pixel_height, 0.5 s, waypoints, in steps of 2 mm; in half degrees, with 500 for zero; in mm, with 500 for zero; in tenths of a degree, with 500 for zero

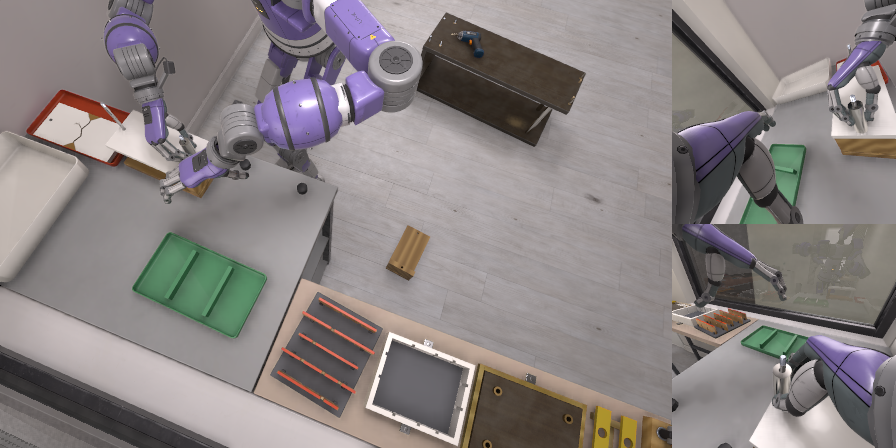R -355 800 502, 50 86 -14, -24 -1 -97, 17, tips 15 31 124, 21 63 126, 4 62 125, -13 56 122. L -266 725 363, -5 100 -2, 97 5 25, 96, tips 15 37 106, 21 -130 107, 4 -131 108, -13 -131 104. Base. Camera 1721, 3 94 35, 100 -3 0

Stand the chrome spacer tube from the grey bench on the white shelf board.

R188149459501500500485t502517495i499487496m500495498 L207184498t500500500m500500500r500500500 B500500500
